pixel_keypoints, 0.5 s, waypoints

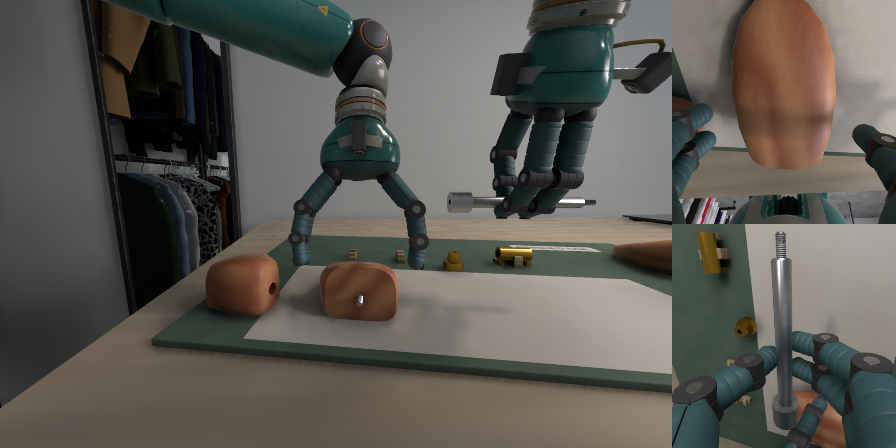R 188 -25 271, 2 88 48, -10 48 -87, 5, tips 0 -11 145, 12 11 146, -12 10 147. L 24 32 279, -3 99 -10, 99 2 -12, 107, tips 0 62 146, 12 -61 147, -12 -61 147. Base. Head 0 10. Camera 144, 0 -98 -18

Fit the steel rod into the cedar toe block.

R717269499668458492678469507t500515493i500488495m500488495 L524426492574589494472582489t500490502i500510502m500510502 B500500500 E500500
